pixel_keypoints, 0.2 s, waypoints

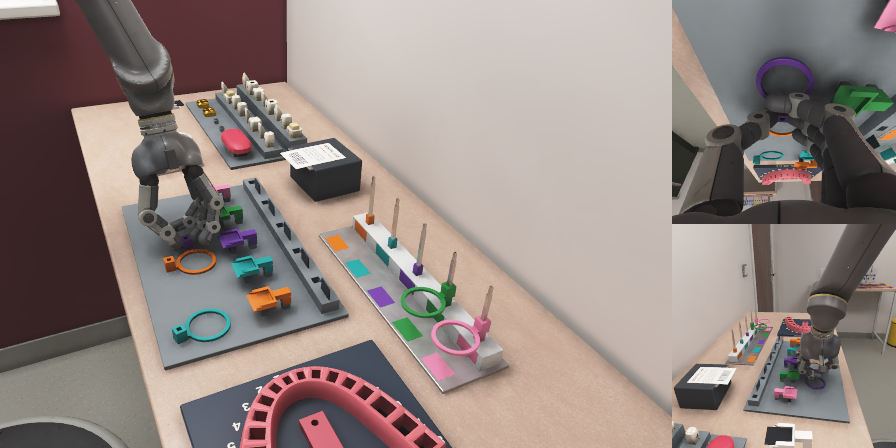R -262 16 973, 17 95 26, 89 -26 37, 10, tips 0 -19 177, 30 -12 158, 0 14 177, -30 24 178. Base. Camera 1463, 4 -83 -56

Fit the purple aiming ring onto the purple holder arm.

R333406496344510498355505494t500521491i500500500m500477489r500499499 B501500501
